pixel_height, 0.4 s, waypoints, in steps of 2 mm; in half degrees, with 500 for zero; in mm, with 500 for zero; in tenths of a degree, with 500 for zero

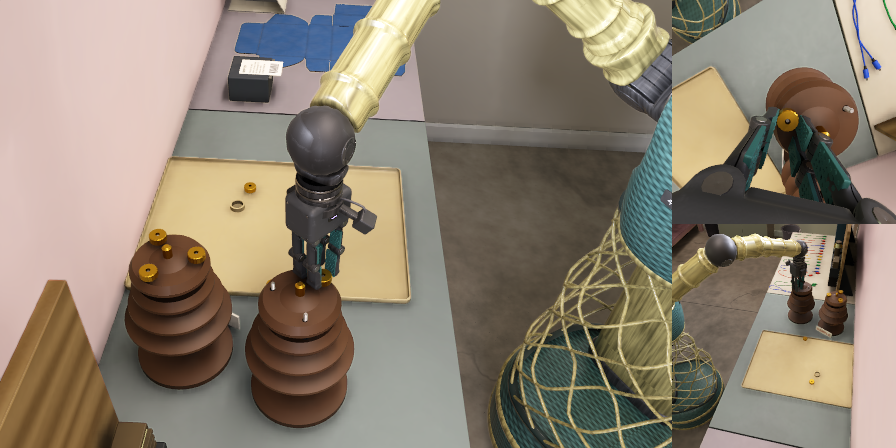R 3 699 645, 0 100 0, -69 0 -72, 26. Base. Camera 1765, 3 69 73, 100 -5 0

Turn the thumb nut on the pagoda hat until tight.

R324263533500607500492 B500500500
